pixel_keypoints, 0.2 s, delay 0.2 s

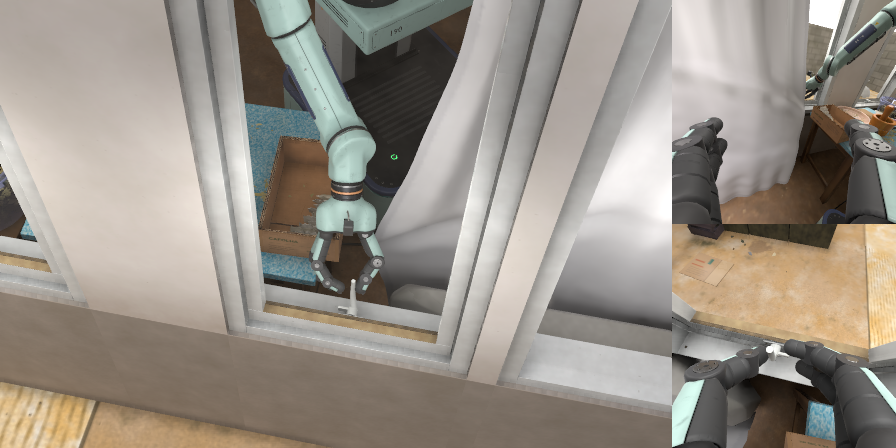R 16 113 1772, -2 94 35, -100 -3 1, 27, tips 0 -31 178, 15 9 171, -15 27 178. L 468 -368 1875, -53 82 -24, -85 -52 10, 152, tips 0 92 177, 15 -91 178, -15 -91 178. Camera 1642, 1 -56 -83

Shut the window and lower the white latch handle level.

R490497509498585506472579511t500507497i500517507m500500500 L755163500691199500765261500
